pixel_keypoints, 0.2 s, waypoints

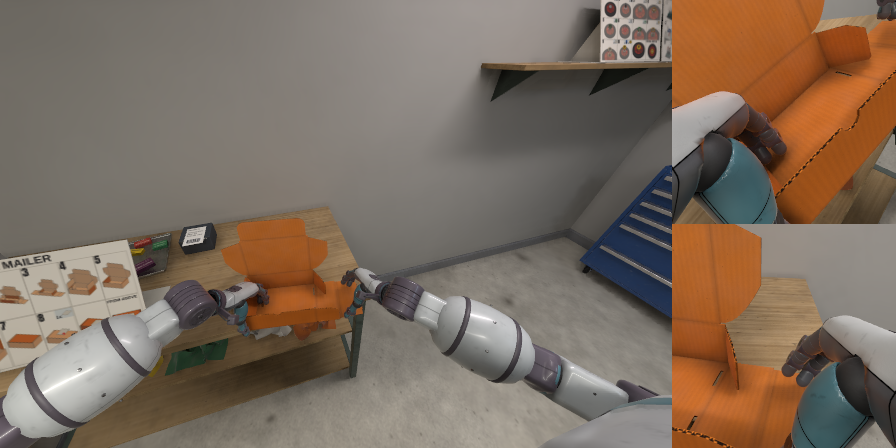R 39 242 760, -48 66 58, -1 -67 74, 97, tips 21 -2 153, 30 116 154, 6 115 155. L -261 292 731, 10 80 59, -24 60 -76, 90, tips 22 -2 153, 30 -113 155, 6 -111 153. Base. Head -15 37. Camera 1534, 0 -80 -60

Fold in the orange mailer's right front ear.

R533592469512644469512600467t500502500i500500500m500501500 L407601514409662501428613514t499499500i500500500m500496502
